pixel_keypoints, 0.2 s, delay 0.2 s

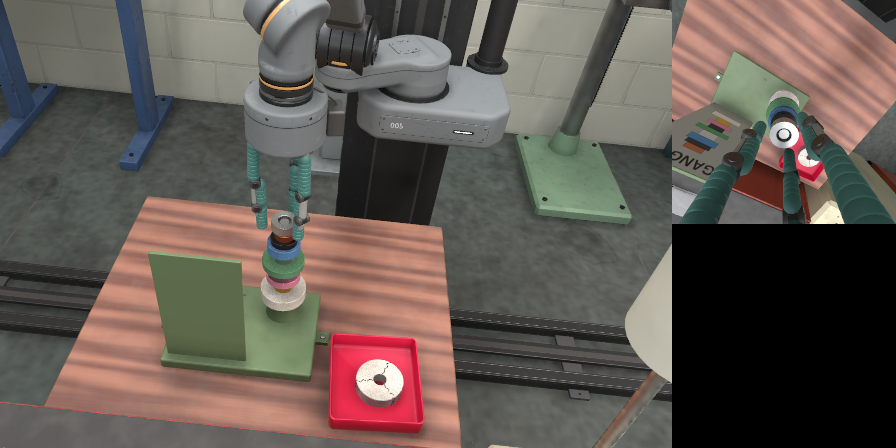R -72 -9 822, -7 74 67, 35 -61 71, 48. Base. Camera 1499, 8 -74 -67

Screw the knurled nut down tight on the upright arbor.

R449386499455505512442475489
